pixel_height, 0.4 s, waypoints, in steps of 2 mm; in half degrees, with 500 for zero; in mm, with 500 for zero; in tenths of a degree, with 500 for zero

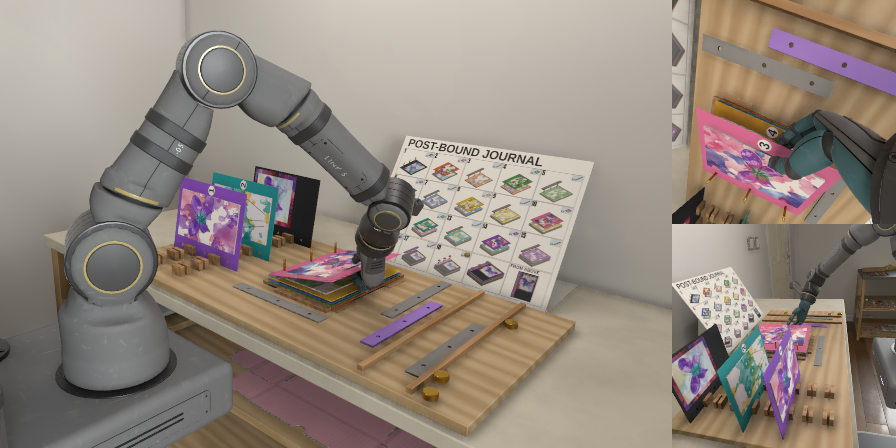R 55 353 952, -35 29 89, 17 95 -24, 11, tips 13 28 104, 18 52 106, 6 51 105. Base. Camera 1254, 1 28 96, 100 -5 0

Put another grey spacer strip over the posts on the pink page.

R360267450500500500502t500499500i500500499m498501500 B500500500
